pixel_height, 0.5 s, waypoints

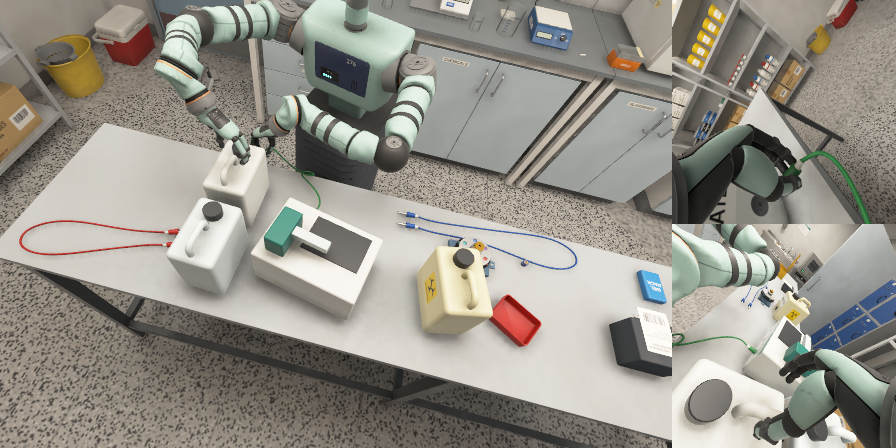R -181 617 568, 0 100 0, 81 0 -58, 60, tips 13 3 105, 20 75 105, 5 75 105. L -142 797 740, -4 98 -18, 98 0 -21, 10, tips 13 -27 104, 20 -49 105, 5 -50 105. Base. Camera 853, 9 85 52, 99 -11 0

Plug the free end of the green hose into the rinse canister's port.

R229156218500500500499t500500500i500500500m500500500 L259153057504504499490t501486496i499507497m500508496 B500499500
